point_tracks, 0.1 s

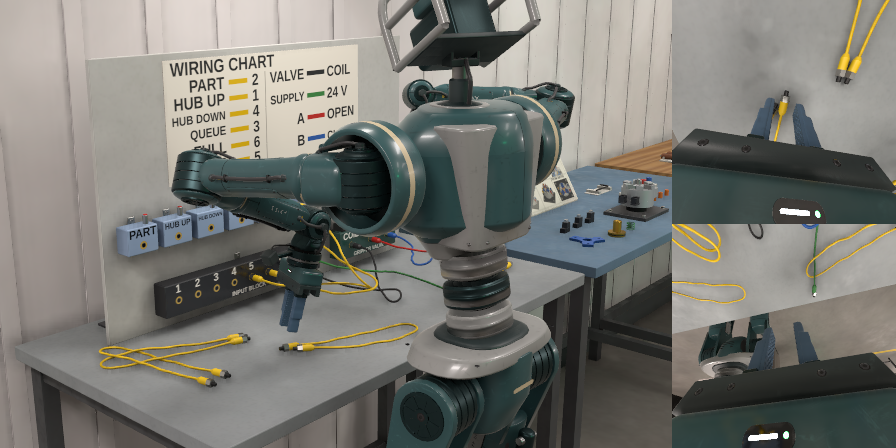R 221 -79 2007, 20 98 8, 67 -19 71, 28. L -93 198 1824, -22 97 14, -44 -22 87, 27. Base. Camera 723, -1 -97 -26
0: (425.2, 133.4, 1.998)
1: (429.2, 188.9, 1.990)
2: (442.1, 185.3, 2.024)
10: (301.0, 264.4, 1.807)
11: (283.6, 318.4, 1.844)
12: (293.1, 325.9, 1.803)
base: (0.000, 0.000, 0.000)

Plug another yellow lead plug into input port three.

0: (425.2, 133.4, 1.998)
1: (429.3, 188.9, 1.990)
2: (442.1, 185.3, 2.024)
10: (298.8, 267.2, 1.808)
11: (282.0, 321.5, 1.842)
12: (290.4, 328.3, 1.806)
